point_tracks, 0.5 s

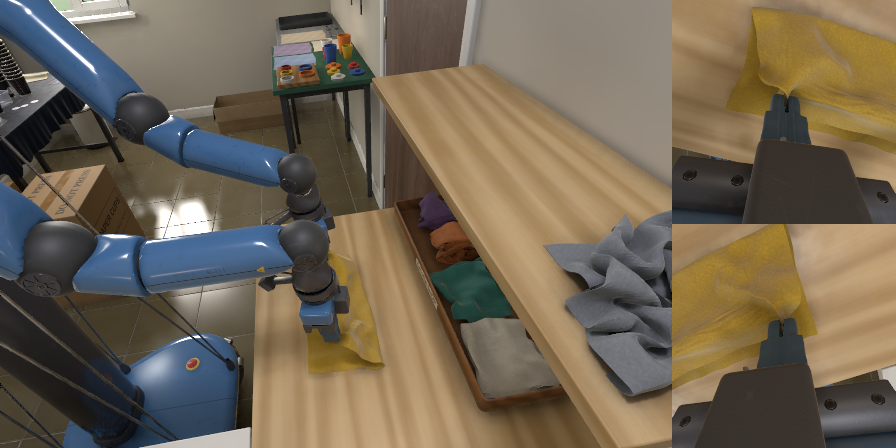R -8 199 668, 17 75 63, -10 65 -75, 2. L -34 71 820, 17 73 66, 29 61 -74, 2. Base. Camera 668, -8 -76 -65
0: (316.9, 290.3, 0.592)
1: (331.0, 326.9, 0.676)
2: (329.8, 337.5, 0.659)
10: (307.9, 214.9, 0.741)
11: (321.0, 258.0, 0.812)
12: (318.5, 251.4, 0.828)
base: (0.000, 0.000, 0.000)

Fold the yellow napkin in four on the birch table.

0: (304.4, 302.7, 0.606)
1: (317.7, 336.3, 0.692)
2: (316.8, 347.7, 0.674)
10: (298.7, 226.1, 0.756)
11: (311.0, 267.5, 0.828)
12: (308.7, 261.5, 0.843)
